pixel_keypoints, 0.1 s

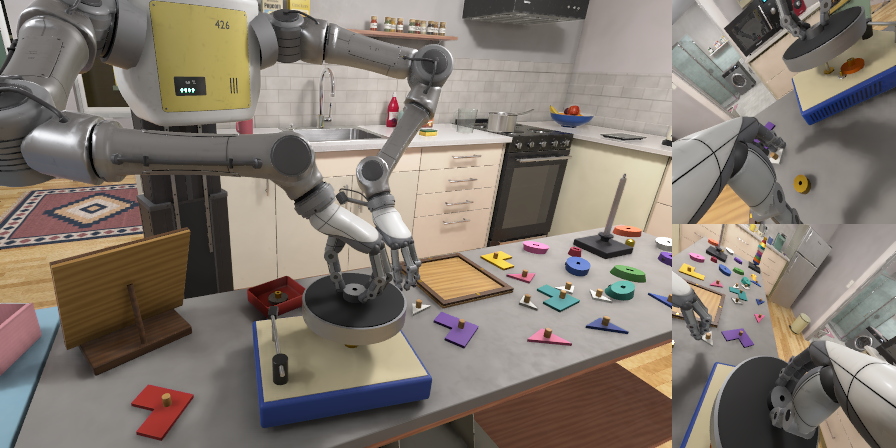R 30 102 651, -3 93 37, 98 11 -17, 29, tips 15 28 134, 26 72 135, 8 75 135, -11 69 131. L 118 113 917, -3 93 37, -49 -34 80, 102, tips 9 9 133, 25 -108 136, 6 -111 135, -11 -112 131. Camera 504, 3 -93 -37

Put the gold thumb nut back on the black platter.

R522491498508590499527594503t494535486i498477492m499486494r500500500 L554500500537557493564587508t502489500i500505499m500513500r500512500
